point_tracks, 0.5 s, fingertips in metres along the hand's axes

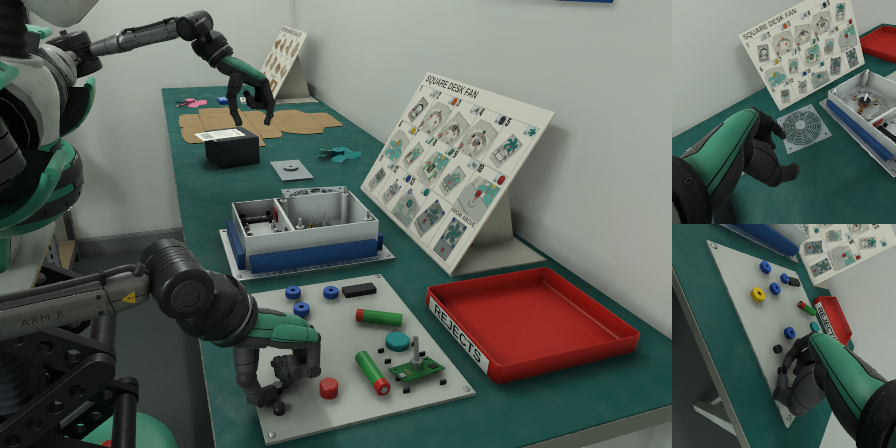R -62 199 609, 13 95 29, 65 -30 70, 2, tips 18 34 106, 19 58 108, 7 43 69, -10 40 61, -21 39 56. L -176 -221 1109, 5 99 13, -98 7 -20, 28, tips 15 -17 124, 15 -76 125, 7 -44 74, -10 -40 66, -21 -39 60. Base. Camera 433, 2 -91 -42
0: (264.2, 301.3, 0.574)
1: (274.6, 399.8, 0.601)
2: (288.4, 389.6, 0.616)
3 thumb: (0.018, 0.034, 0.106)
4 index: (0.019, 0.058, 0.108)
5 middle: (0.007, 0.043, 0.069)
6 ring: (-0.010, 0.040, 0.061)
7 little: (-0.021, 0.039, 0.056)
10: (248.2, 60.0, 1.093)
11: (240.6, 118.8, 1.104)
12: (263.4, 118.0, 1.114)
13 thumb: (0.015, -0.017, 0.124)
14 index: (0.015, -0.076, 0.125)
15 middle: (0.007, -0.044, 0.074)
16 ring: (-0.010, -0.040, 0.066)
17 little: (-0.021, -0.039, 0.060)
base: (0.000, 0.000, 0.000)

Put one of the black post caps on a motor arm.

0: (271.0, 270.2, 0.586)
1: (281.2, 367.7, 0.614)
2: (293.5, 359.3, 0.629)
3 thumb: (0.018, 0.035, 0.105)
4 index: (0.019, 0.056, 0.107)
5 middle: (0.007, 0.043, 0.066)
6 ring: (-0.010, 0.041, 0.059)
7 little: (-0.021, 0.040, 0.054)
10: (248.3, 60.0, 1.093)
11: (240.6, 118.8, 1.104)
12: (263.6, 118.1, 1.113)
15 middle: (0.007, -0.044, 0.073)
